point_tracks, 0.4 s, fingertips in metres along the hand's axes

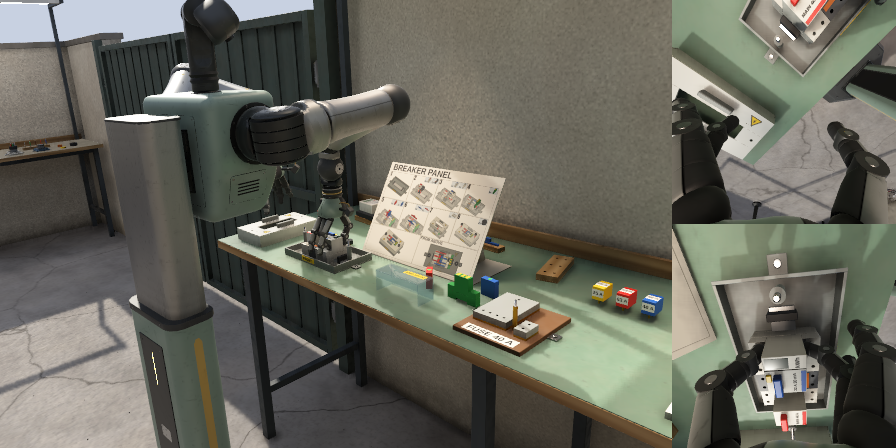R -1 57 1662, 6 95 30, -77 24 -59, 39, tips 0 -29 144, 23 78 145, 0 28 146, -23 78 145. L -200 -63 1758, 7 95 30, -26 31 -91, 104, tips 0 61 145, 23 -99 133, 0 -60 146, -23 -102 129. Base. Camera 603, -6 -95 -29
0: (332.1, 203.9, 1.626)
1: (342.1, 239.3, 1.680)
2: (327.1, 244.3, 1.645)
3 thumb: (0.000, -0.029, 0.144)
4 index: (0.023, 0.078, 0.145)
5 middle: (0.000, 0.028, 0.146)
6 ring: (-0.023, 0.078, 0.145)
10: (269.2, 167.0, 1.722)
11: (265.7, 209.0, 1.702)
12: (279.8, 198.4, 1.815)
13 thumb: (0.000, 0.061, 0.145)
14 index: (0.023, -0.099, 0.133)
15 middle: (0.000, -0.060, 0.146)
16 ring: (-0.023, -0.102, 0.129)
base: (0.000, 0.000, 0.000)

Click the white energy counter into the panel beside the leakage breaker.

0: (332.1, 203.6, 1.627)
1: (342.7, 238.9, 1.681)
2: (326.4, 244.2, 1.644)
3 thumb: (0.000, -0.034, 0.144)
5 middle: (0.000, 0.031, 0.146)
6 ring: (-0.023, 0.079, 0.145)
10: (269.2, 167.2, 1.723)
11: (265.7, 209.1, 1.702)
12: (279.8, 198.6, 1.815)
13 thumb: (0.000, 0.062, 0.145)
14 index: (0.023, -0.102, 0.129)
15 middle: (0.000, -0.061, 0.146)
16 ring: (-0.023, -0.103, 0.129)
